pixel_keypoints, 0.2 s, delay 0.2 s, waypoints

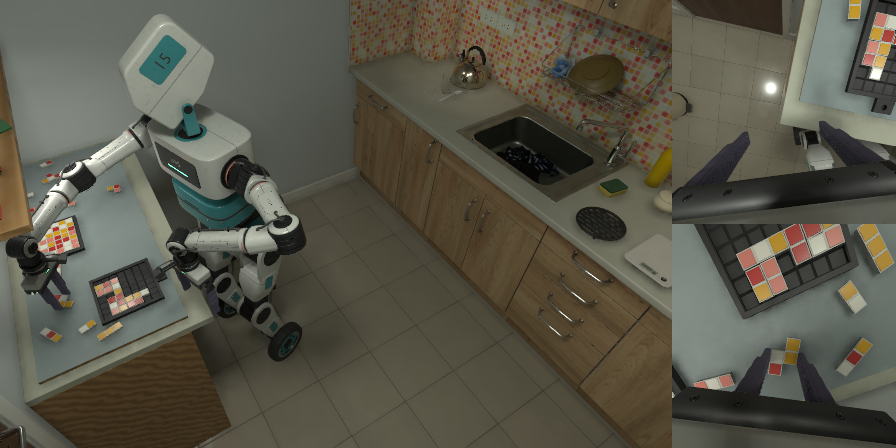R -899 247 1459, -1 70 72, 0 72 -70, 48. L -418 228 1379, -1 70 72, -78 -45 43, 128. Base. Camera 1256, 1 -70 -72

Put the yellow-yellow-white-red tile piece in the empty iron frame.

R209575496229598494222620498 L356572500 B499500500
